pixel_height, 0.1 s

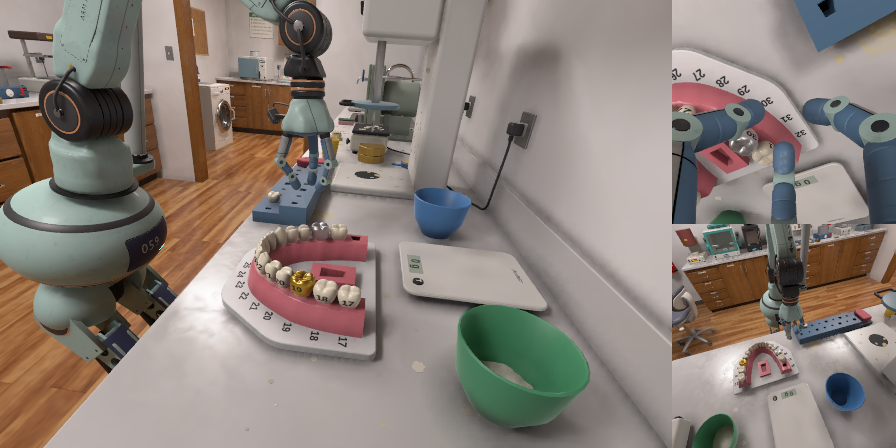R -38 204 606, 5 100 -6, 92 -2 39, 34, tips 0 -25 146, 21 12 147, -22 12 147. Base. Camera 326, 3 43 90, 100 -7 0

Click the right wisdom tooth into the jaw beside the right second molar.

R299176121496453504499t500500500i500500499m500500499
